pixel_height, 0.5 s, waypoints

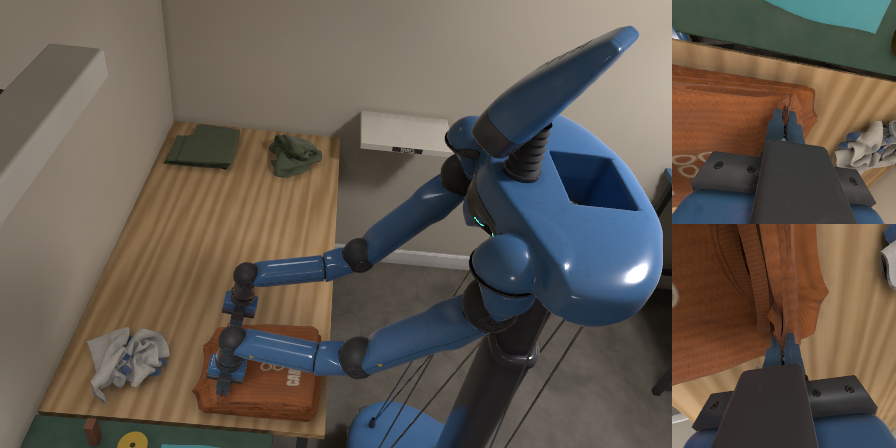R -167 1400 1091, -15 99 0, -99 -15 3, 8. L -174 1398 870, -15 99 0, -99 -15 3, 7. Base. Camera 1479, 7 66 75, 100 -10 0

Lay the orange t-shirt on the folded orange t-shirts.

R234325075500500494497 L220388076500500494498 B500500500
